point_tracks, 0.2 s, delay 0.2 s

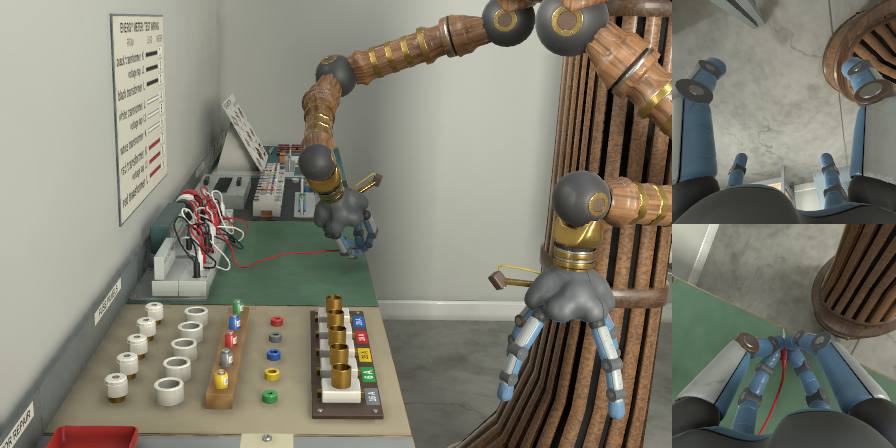R 53 51 1882, 33 65 68, -28 76 -59, 8, tips 0 -10 178, 13 1 177, 3 17 178, -17 -3 178. L 348 236 1211, -3 97 26, -47 -24 85, 195, tips 0 110 179, 110 0 179, 0 -110 179, -110 0 179. Base. Camera 576, 3 -97 -25
0: (340.6, 211.2, 1.801)
1: (358.5, 239.8, 1.891)
2: (355.4, 248.9, 1.874)
3: (0.000, -0.010, 0.178)
4: (0.013, 0.001, 0.177)
5: (0.003, 0.017, 0.178)
6: (-0.017, -0.003, 0.178)
10: (568.2, 302.4, 1.181)
11: (513.6, 349.2, 1.303)
12: (614.0, 405.6, 1.120)
13: (0.000, 0.110, 0.179)
14: (0.110, 0.000, 0.179)
15: (0.000, -0.110, 0.179)
16: (-0.110, 0.000, 0.179)
base: (0.000, 0.000, 0.000)

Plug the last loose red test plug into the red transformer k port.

0: (358.1, 214.8, 1.794)
1: (362.9, 238.9, 1.899)
2: (361.9, 247.6, 1.885)
3: (0.000, -0.010, 0.177)
4: (0.012, 0.000, 0.177)
5: (0.000, 0.015, 0.177)
6: (-0.015, 0.000, 0.177)
10: (568.1, 302.5, 1.181)
11: (513.6, 349.3, 1.303)
12: (613.9, 405.7, 1.120)
